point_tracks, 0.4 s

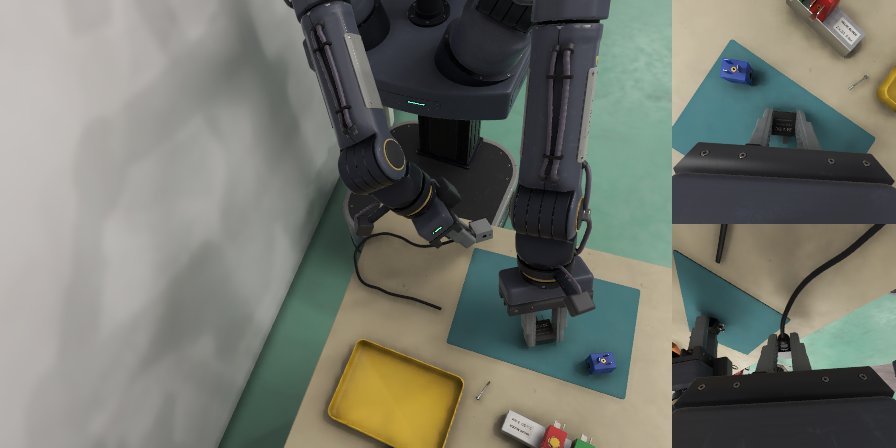R 200 16 813, 69 42 59, -21 -67 72, 16. L 303 160 755, 21 80 57, -98 20 8, 29. Camera 1648, -18 -48 -86
0: (417.2, 198.7, 0.742)
1: (466.9, 241.2, 0.800)
2: (458.1, 225.6, 0.826)
10: (543.8, 271.5, 0.688)
11: (525.6, 335.8, 0.757)
12: (559.2, 329.7, 0.753)

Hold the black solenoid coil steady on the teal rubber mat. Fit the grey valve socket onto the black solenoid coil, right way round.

0: (411.7, 189.2, 0.748)
1: (464.0, 232.1, 0.800)
2: (457.2, 226.6, 0.817)
10: (543.9, 271.1, 0.688)
11: (535.1, 334.0, 0.757)
12: (549.2, 331.5, 0.755)
